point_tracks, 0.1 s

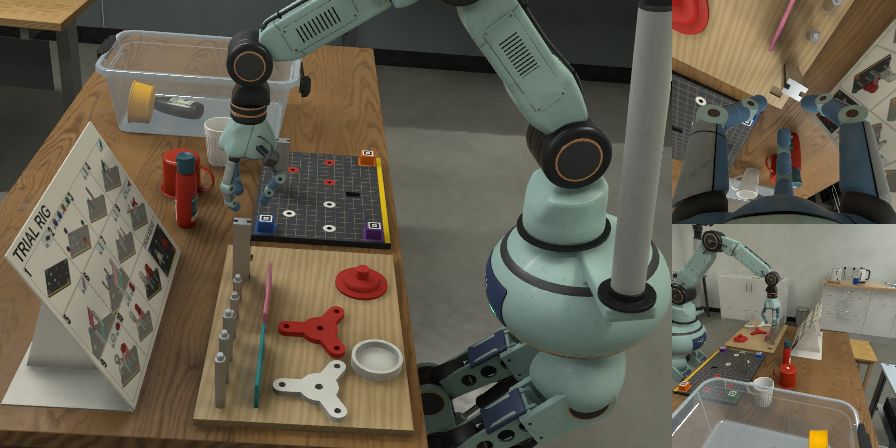R -156 -49 1380, -8 85 52, -100 -7 -5, 45, tips 0 -30 147, 27 16 146, -27 15 146. Base. Camera 862, 8 -85 -52
0: (247.1, 132.7, 1.317)
1: (264.1, 196.5, 1.381)
2: (226.6, 193.9, 1.378)
3: (0.000, -0.030, 0.147)
4: (0.027, 0.016, 0.146)
5: (-0.027, 0.015, 0.146)
base: (0.000, 0.000, 0.000)

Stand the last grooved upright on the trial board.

0: (244.2, 141.6, 1.307)
1: (261.4, 205.7, 1.371)
2: (223.4, 203.0, 1.367)
3: (0.000, -0.031, 0.147)
4: (0.026, 0.016, 0.146)
